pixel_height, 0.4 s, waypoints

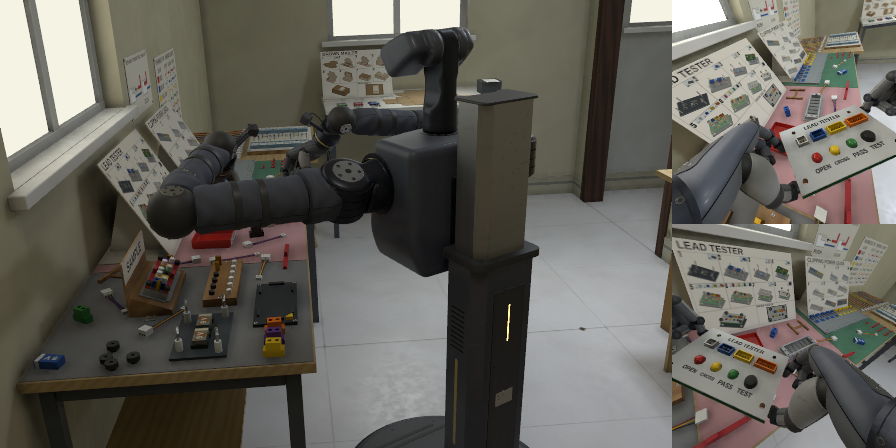R -139 503 1661, -30 91 -29, -68 0 73, 30, tips 15 15 124, 15 77 126, 6 43 75, -10 40 66, -22 39 60. L -267 503 1542, 32 91 28, 67 0 -74, 30, tips 15 -16 124, 15 -78 125, 6 -44 74, -10 -40 66, -22 -39 60. Base. Camera 659, -1 35 94, 100 4 0

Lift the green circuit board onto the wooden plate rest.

R290184157500499500501t503499500i501501499m500500500r500500499l500499500 L237199157500501500501t503500500i501500499m500500500r500500500l500500500 B500500481
